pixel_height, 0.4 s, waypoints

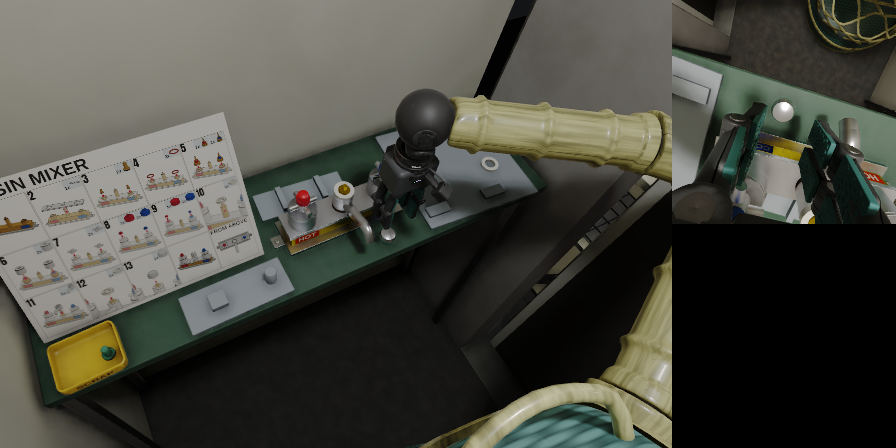R 172 727 509, 0 100 0, -88 0 -47, 44. Base. Camera 832, 7 84 54, 100 -8 0

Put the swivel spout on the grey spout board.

R386178175499500500504 B500500500
